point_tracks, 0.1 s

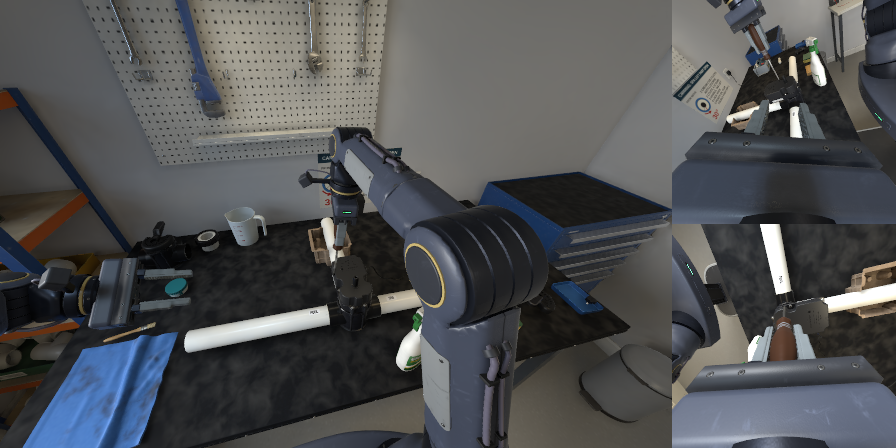R 8 30 581, -9 81 57, -8 -58 81, 27. L -294 123 453, 89 3 46, 17 90 -39, 42. Base. Camera 745, 0 -80 -61
0: (343.8, 192.2, 0.512)
1: (339.1, 241.3, 0.562)
2: (337.3, 229.4, 0.600)
10: (99.9, 293.0, 0.399)
11: (182.0, 303.1, 0.441)
12: (184.6, 270.7, 0.465)
base: (0.000, 0.000, 0.000)

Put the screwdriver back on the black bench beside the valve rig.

0: (353.3, 200.8, 0.512)
1: (334.9, 246.6, 0.556)
2: (335.5, 242.3, 0.574)
10: (115.5, 292.9, 0.401)
11: (195.6, 302.9, 0.444)
12: (197.5, 270.6, 0.468)
